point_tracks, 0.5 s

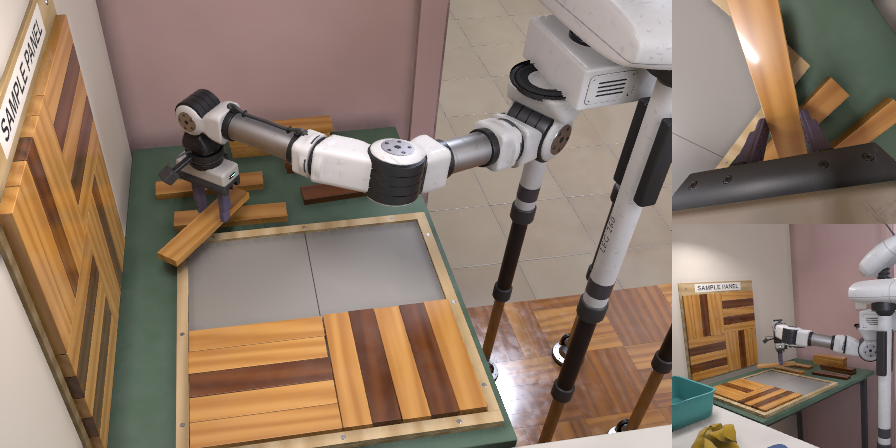R -238 -27 1398, 0 75 67, -87 -33 37, 44. Base. Camera 977, 0 -75 -67
0: (205.3, 159.4, 1.318)
1: (226.0, 214.6, 1.386)
2: (199.3, 203.8, 1.410)
base: (0.000, 0.000, 0.000)

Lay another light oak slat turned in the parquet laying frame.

0: (200.8, 180.5, 1.268)
1: (222.9, 232.7, 1.344)
2: (194.2, 229.6, 1.351)
